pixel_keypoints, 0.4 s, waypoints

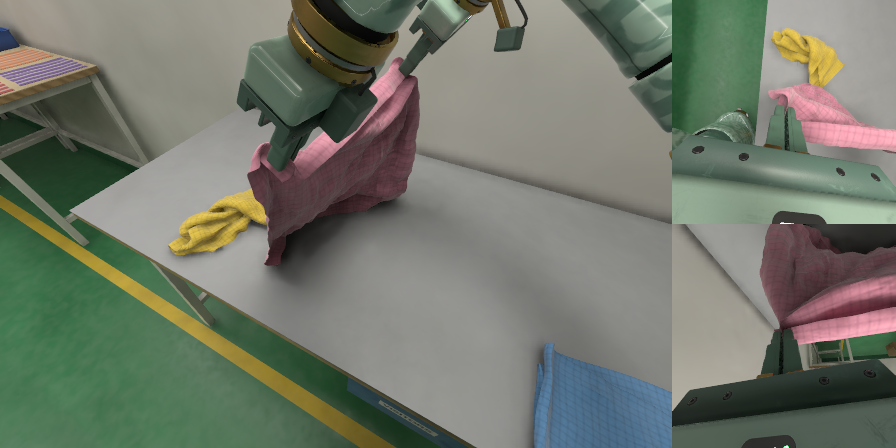R 122 -265 457, -34 23 91, -61 69 -40, 2. L -56 -73 288, -44 40 81, 57 -57 59, 2. Base. Head 0 48. Camera 616, 0 -67 -74

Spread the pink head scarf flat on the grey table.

R637205553587296539582304545 L532329578483444550474457563 B500500500
